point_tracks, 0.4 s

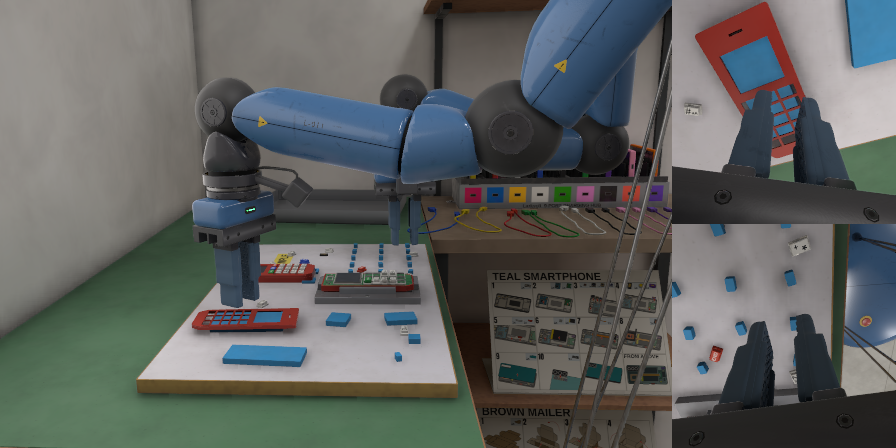R 113 21 1034, 3 98 22, 100 -3 0, 20. L -119 85 777, 3 97 23, -56 20 -80, 20. Base. Camera 322, -3 -97 -22
0: (403.1, 163.0, 1.007)
1: (391.2, 235.8, 1.034)
2: (415.6, 235.1, 1.034)
10: (233.0, 196.8, 0.750)
11: (227.9, 296.6, 0.761)
12: (249.9, 287.2, 0.794)
base: (0.000, 0.000, 0.000)

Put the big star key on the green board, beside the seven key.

0: (413.2, 165.6, 1.051)
1: (403.6, 236.5, 1.069)
2: (422.9, 233.2, 1.087)
10: (232.8, 196.9, 0.750)
11: (227.8, 296.7, 0.761)
12: (249.8, 287.3, 0.793)
